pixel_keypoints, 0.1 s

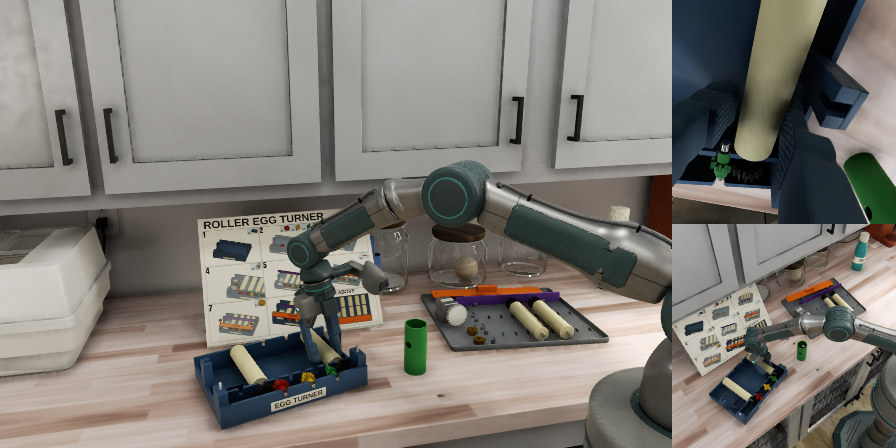R -5 289 1221, 22 95 21, 87 -29 39, 39. Base. Camera 648, -2 -96 -26

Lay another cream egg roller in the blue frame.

R485613499484693498510677501 B500500500
